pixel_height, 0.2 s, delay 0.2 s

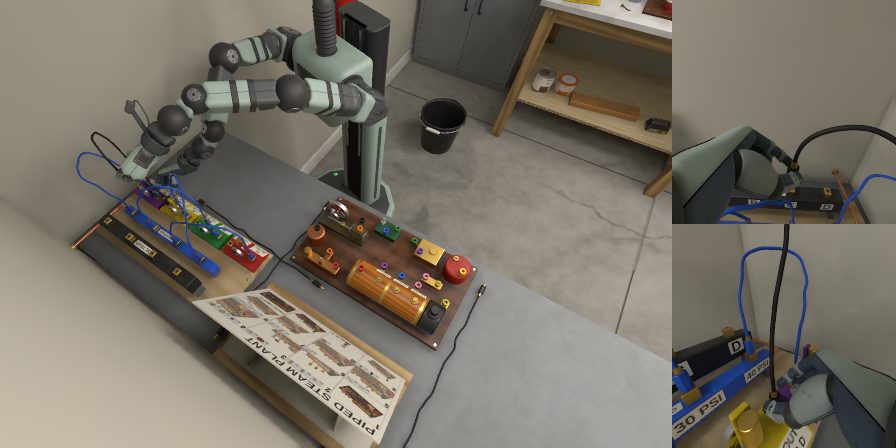R -594 911 672, -26 62 -74, -95 -1 32, 11, tips 12 23 104, 13 56 105, 6 36 62, -8 34 55. L -562 666 563, -77 62 16, 19 -1 98, 3, tips 13 -28 104, 13 -50 105, 6 -38 52, -9 -36 47. Base. Camera 994, -4 86 52, 100 5 0

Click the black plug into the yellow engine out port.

R163194090500500500502t501499500i500501500m500500500r500500500 L121172328500500500497t502490497i501509497m500500500r500500500 B500500500
